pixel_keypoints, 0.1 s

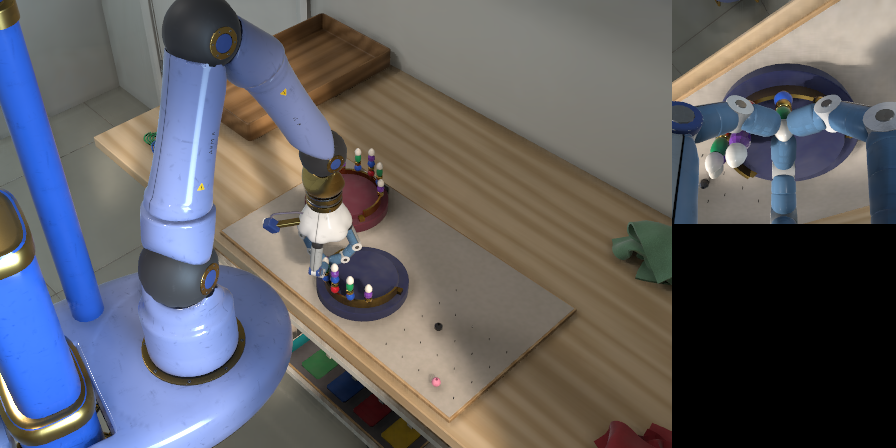R -18 73 1474, 1 73 68, 31 -65 69, 7, tips 0 -11 130, 10 6 131, -10 6 130. Base. Camera 1141, -1 -73 -68

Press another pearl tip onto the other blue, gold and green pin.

R488485500487566502490554499t500506496i491495494m509495494
